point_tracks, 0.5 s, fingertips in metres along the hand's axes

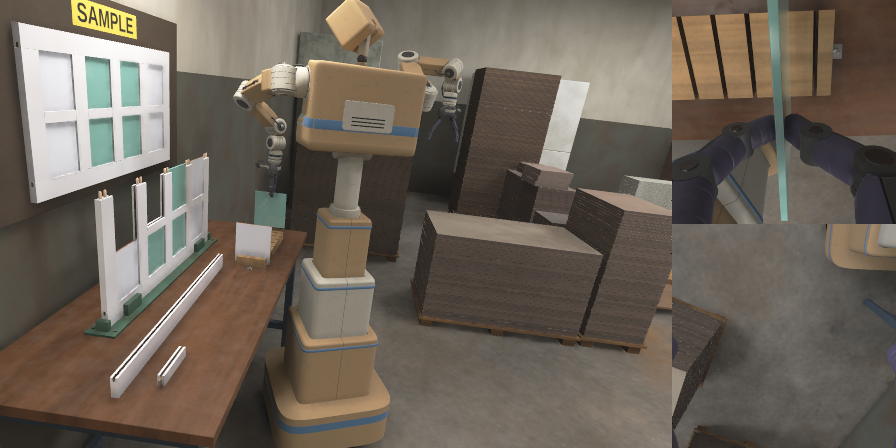R 488 -390 1938, -11 95 30, -94 -1 -33, 126, tips 0 -74 146, 0 74 147. L -295 -139 1963, -12 95 28, 8 -28 96, 0, tips 0 6 145, 0 -9 146. Base. Camera 1453, 11 -95 -30
0: (446.7, 110.6, 1.902)
1: (455.3, 138.7, 1.962)
2: (427.7, 136.4, 1.914)
3 thumb: (0.000, -0.074, 0.146)
4 index: (0.000, 0.074, 0.147)
10: (273.2, 167.3, 1.930)
11: (271.7, 192.5, 1.973)
12: (270.7, 193.4, 1.954)
13 thumb: (0.000, 0.006, 0.145)
14 index: (0.000, -0.009, 0.146)
base: (0.000, 0.000, 0.000)

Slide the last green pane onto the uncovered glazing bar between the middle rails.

0: (446.6, 110.6, 1.902)
1: (455.3, 138.7, 1.961)
2: (427.7, 136.4, 1.914)
10: (274.5, 144.6, 1.903)
11: (273.1, 170.8, 1.945)
12: (272.2, 171.4, 1.926)
13 thumb: (0.000, -0.023, 0.124)
14 index: (0.000, 0.034, 0.111)
